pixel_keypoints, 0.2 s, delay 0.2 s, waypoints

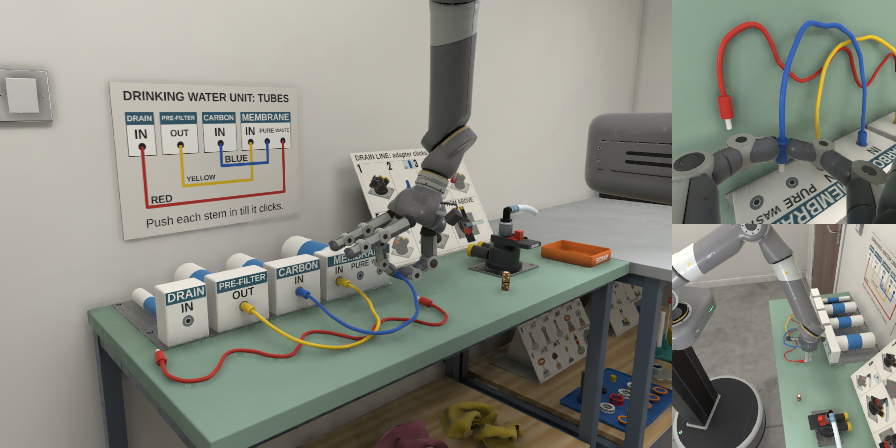R 110 98 975, -37 93 -1, -81 -33 -48, 6, tips 0 -17 157, 30 126 156, 0 12 159, -30 126 155. Camera 356, -1 -98 -21

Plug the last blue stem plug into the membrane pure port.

R566501530544586523537582524t500516490i500500500m500475482
